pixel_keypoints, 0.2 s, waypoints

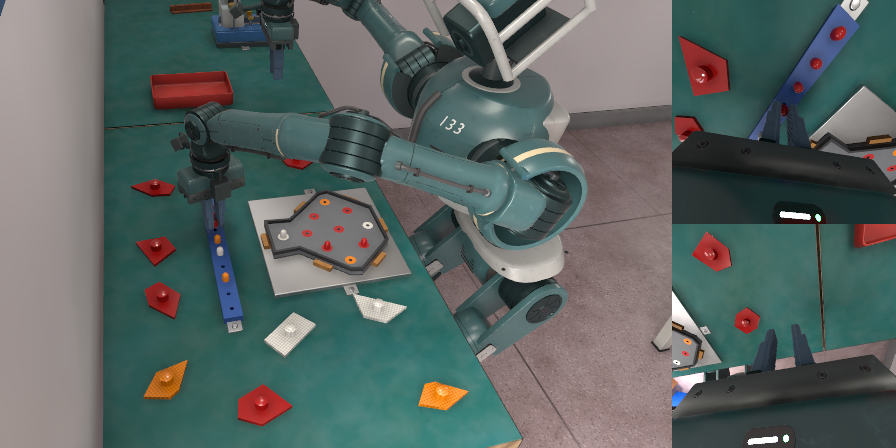R -135 -346 1307, -8 76 65, -29 -64 71, 22. L -231 -8 1101, -8 76 64, 80 -33 50, 10. Base. Camera 762, 8 -76 -64

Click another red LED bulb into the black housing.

R441192500 L385396483392474482383479487 B500500500
